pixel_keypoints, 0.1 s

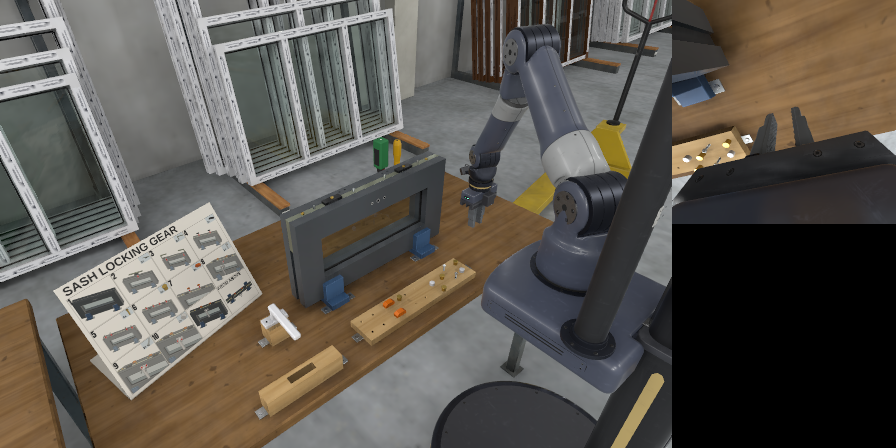R 432 -10 1377, 6 82 56, 80 -38 47, 24. Base. Camera 1629, -6 -82 -57

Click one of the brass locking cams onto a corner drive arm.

R642444499632498499642490499 B468548499
